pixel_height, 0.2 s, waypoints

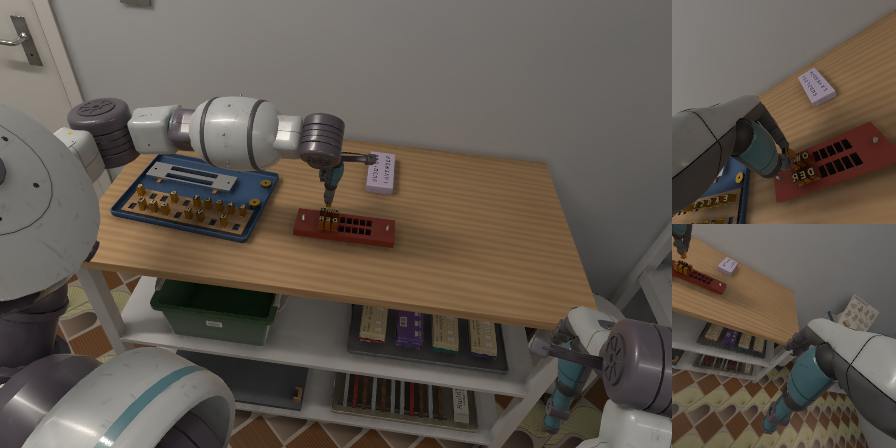R 355 594 328, 0 100 0, 43 0 90, 119, tips 21 -13 152, 30 130 154, 6 130 155. L 28 724 865, 0 100 -1, -3 -1 -100, 2, tips 21 -42 153, 24 -72 155, 9 -56 79. Base. Camera 831, 4 69 72, 100 -6 0

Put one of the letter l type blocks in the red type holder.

R559375237500500500500t500500500 L341195100501500500498t502484495i503517494m500500500 B500500500
